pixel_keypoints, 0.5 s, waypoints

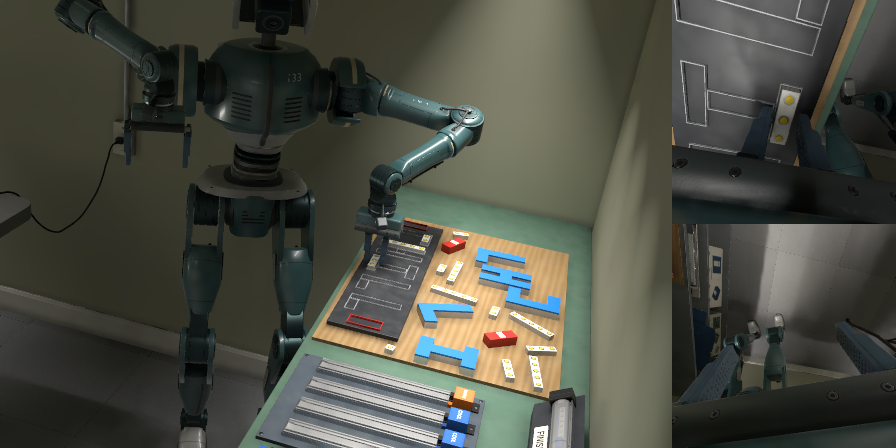R -389 -139 1837, -12 90 42, -98 -4 -20, 110. L 95 82 2084, -11 90 43, -96 -21 20, 28. Base. Camera 977, 12 -90 -42

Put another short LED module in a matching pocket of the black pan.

R323325500 L609482511592543511608549511 B500500500
